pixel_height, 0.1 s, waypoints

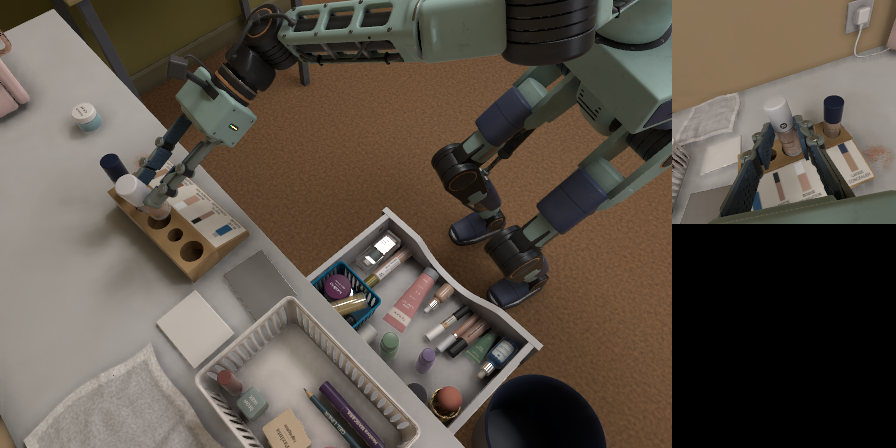R -291 583 409, -69 49 -54, -61 0 79, 33. Base. Camera 921, -2 86 50, 100 3 0

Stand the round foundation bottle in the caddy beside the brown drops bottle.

R149187336500500500490 B500500500
